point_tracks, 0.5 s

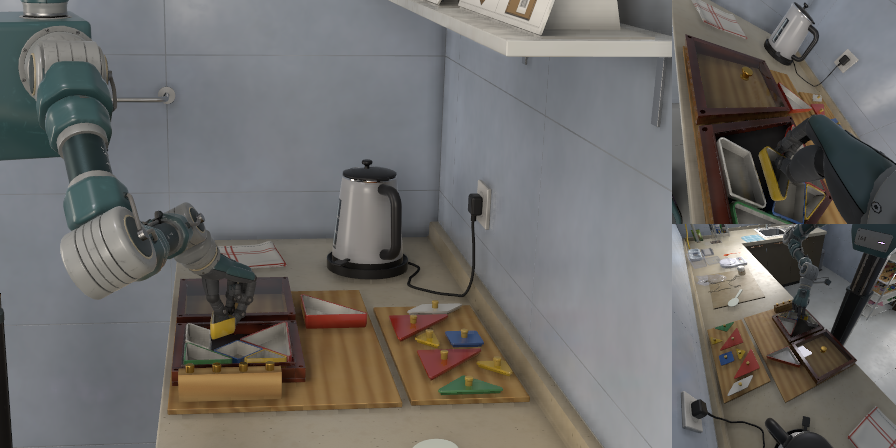R -187 161 1854, 3 94 34, 66 -27 70, 0, tips 15 42 124, 23 53 126, 6 53 125, -10 42 56, -22 42 51. Base. Camera 744, 2 -96 -27
0: (222.0, 251.5, 1.814)
1: (222.6, 318.1, 1.847)
2: (231.1, 314.3, 1.861)
3: (0.015, 0.042, 0.124)
4: (0.023, 0.053, 0.126)
5: (0.006, 0.053, 0.125)
6: (-0.010, 0.042, 0.056)
7: (-0.022, 0.042, 0.051)
base: (0.000, 0.000, 0.000)

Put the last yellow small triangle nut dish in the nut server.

0: (221.5, 253.4, 1.815)
1: (222.5, 320.1, 1.848)
2: (230.9, 316.1, 1.862)
3: (0.022, 0.081, 0.099)
4: (0.018, 0.029, 0.113)
5: (0.005, 0.032, 0.112)
6: (-0.011, 0.042, 0.056)
7: (-0.021, 0.042, 0.051)
